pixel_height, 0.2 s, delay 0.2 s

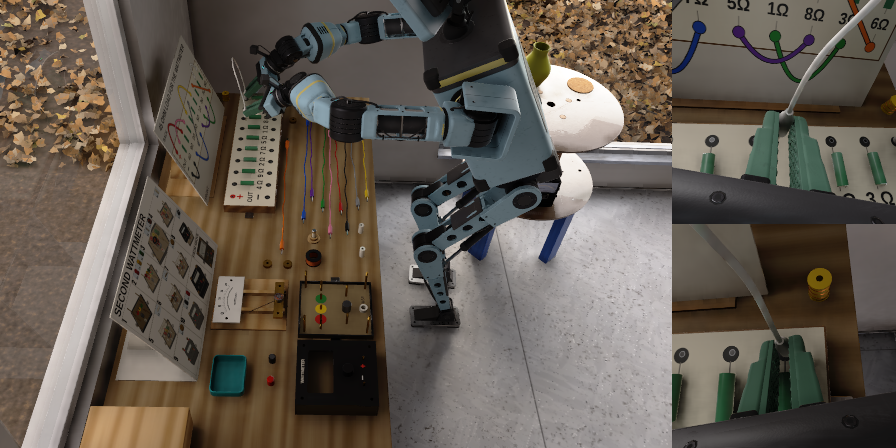R -236 1363 1829, -66 74 -12, -18 0 98, 10. L -214 1290 1636, -81 57 16, 19 0 98, 10. Base. Camera 1420, 3 74 67, 100 -4 0

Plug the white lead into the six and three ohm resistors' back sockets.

R248091057500500500514 L248110130500500500490 B500500500
